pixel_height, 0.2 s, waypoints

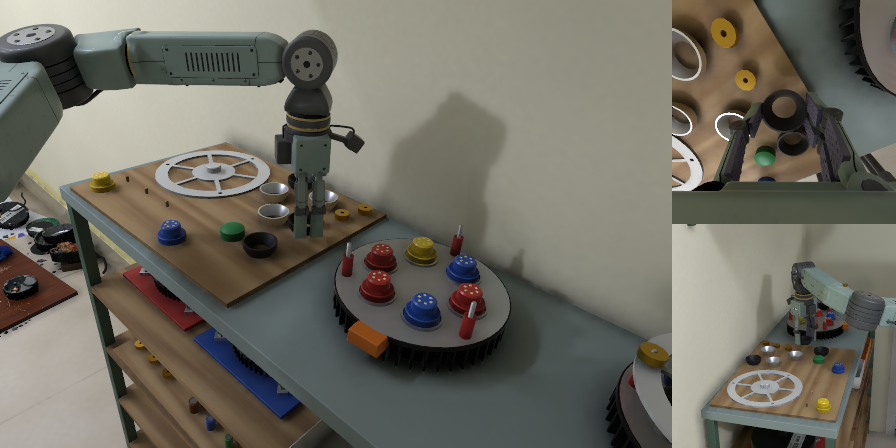R -26 377 663, 0 100 0, 24 0 -97, 53. Base. Camera 433, 3 50 86, 100 -7 0

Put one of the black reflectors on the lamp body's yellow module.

R321198098500500500495 B500500500
